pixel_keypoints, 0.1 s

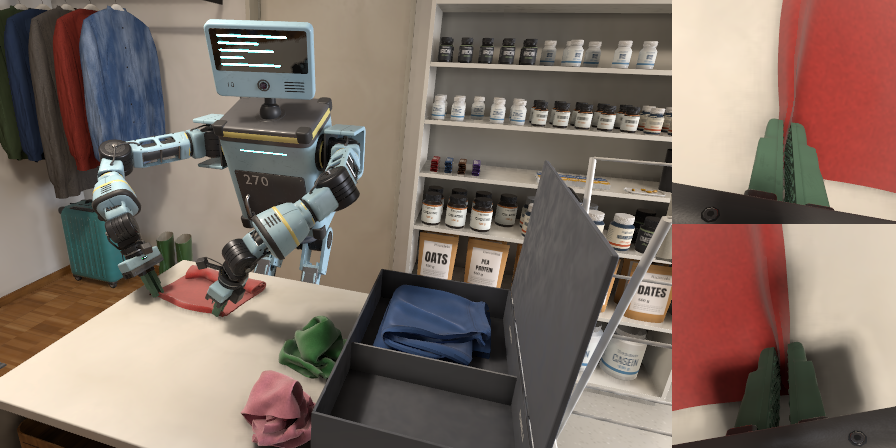R -524 198 1285, 39 90 20, -43 37 -82, 8. L -323 236 1202, -40 74 54, 42 -38 83, 4. Base. Camera 1467, 4 -94 -35

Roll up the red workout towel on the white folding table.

R302545501327594504317604499 L394582501385624499381628504 B500500500
